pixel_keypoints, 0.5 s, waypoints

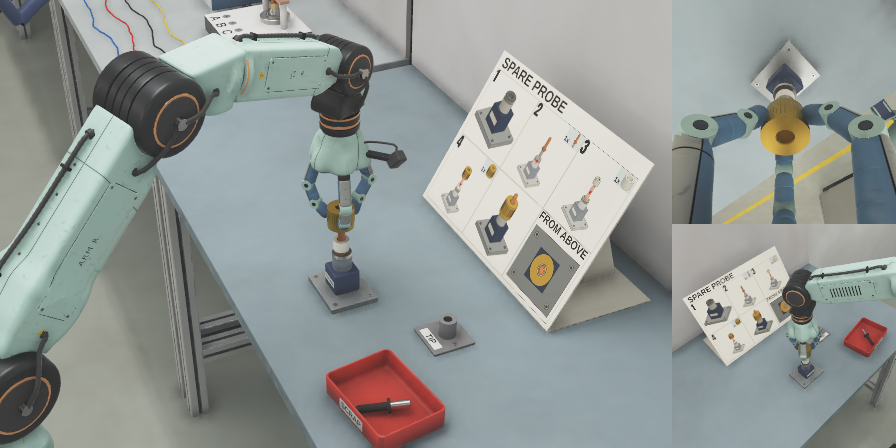R 8 -18 1647, 1 82 57, -79 35 -50, 34, tips 0 -24 145, 22 13 145, -21 13 146. Camera 1066, -2 -83 -56

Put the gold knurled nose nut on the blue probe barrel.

R504420516514510513495523517t500525486i468482479m532481478
